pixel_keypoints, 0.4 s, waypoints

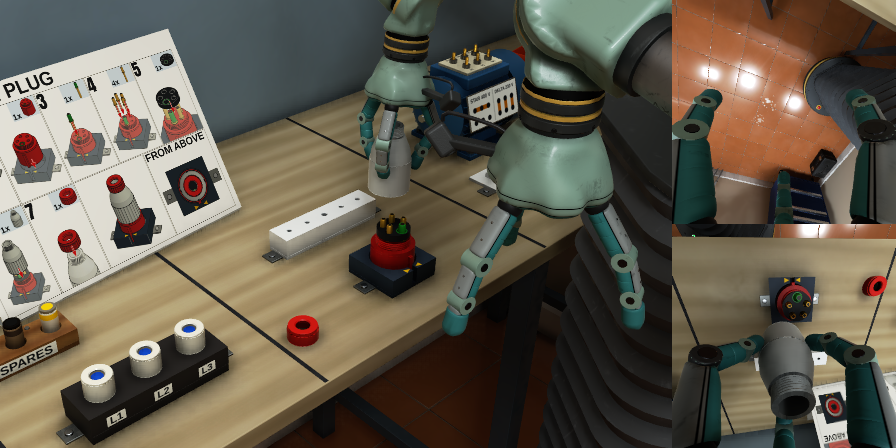R 77 -90 1232, -9 89 45, -97 1 -22, 53, tips 0 -34 146, 30 18 146, -29 17 146. L 162 51 726, -1 85 53, -7 -53 85, 142, tips 0 82 147, 71 -41 147, -71 -41 147. Camera 729, 2 -85 -53

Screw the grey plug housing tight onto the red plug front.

R569319469578441471541447465t500522492i474483488m526485488 L713399499
